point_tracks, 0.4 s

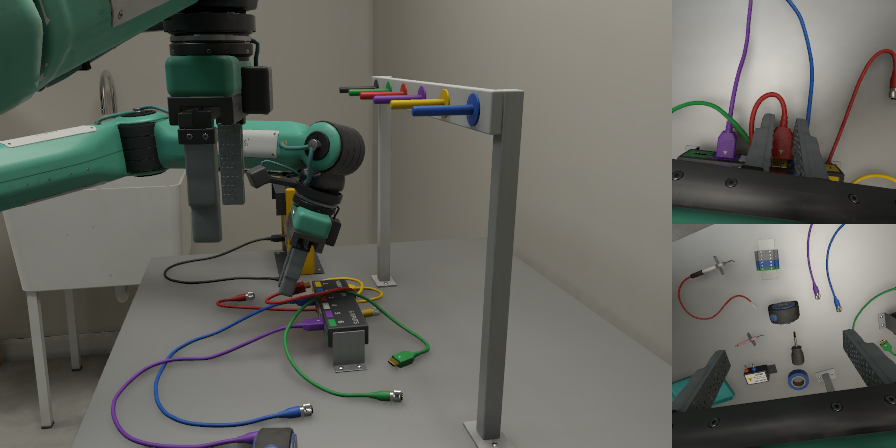R -96 -15 499, 1 96 26, -1 -26 96, 110. L -72 88 875, -32 92 20, -12 -25 96, 19. Camera 400, -1 -96 -27
0: (211.4, 56.5, 0.468)
1: (204.8, 226.7, 0.437)
2: (233.0, 189.2, 0.562)
10: (312.0, 206.8, 0.851)
11: (285.5, 278.5, 0.894)
12: (286.6, 287.8, 0.857)

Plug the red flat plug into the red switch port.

0: (211.5, 56.8, 0.467)
1: (205.1, 227.2, 0.437)
2: (233.2, 189.5, 0.562)
10: (327.7, 228.4, 0.862)
11: (287.8, 295.8, 0.891)
12: (288.4, 300.8, 0.872)
